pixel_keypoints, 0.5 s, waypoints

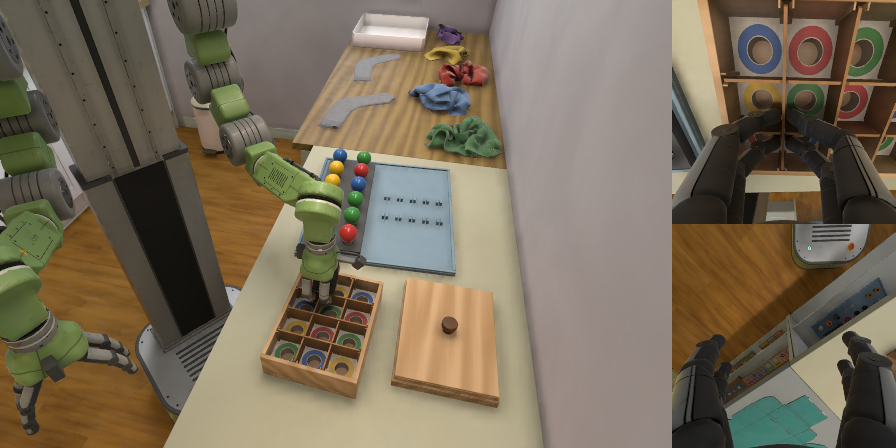R -404 258 659, 0 74 68, 77 -43 48, 126, tips 18 -74 147, 18 74 147, -18 74 147, -18 -74 147. L -31 150 904, -1 73 68, -28 65 -71, 5, tips 18 10 145, 18 -11 145, -18 -11 146, -18 10 145. Base. Camera 784, 0 -74 -67

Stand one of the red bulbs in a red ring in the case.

R210679501194786500292701500 L483511449482582450487565456t500504501i500497501m500497501r500504501 B500500500
